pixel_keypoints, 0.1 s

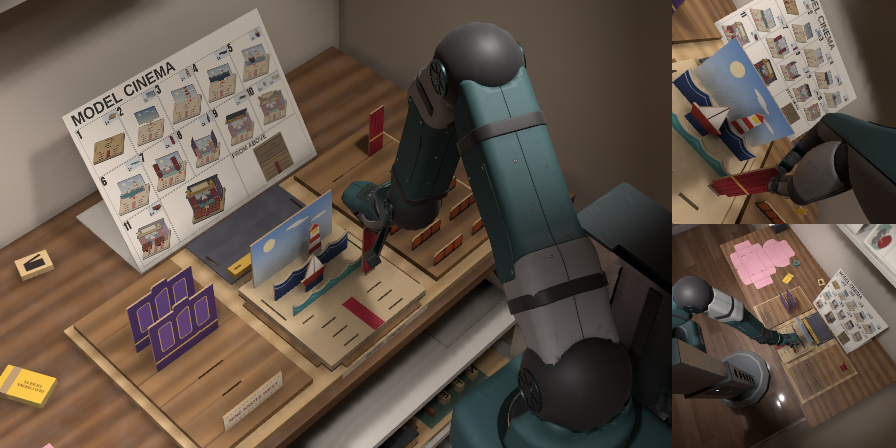R 57 3 1692, 18 44 88, -67 -60 44, 0, tips 15 42 124, 16 55 125, 7 45 63. Base. Camera 1380, 0 -69 -73

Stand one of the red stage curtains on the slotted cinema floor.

R523448501540506500531495500t502507498i501492497m500500500 B500500500
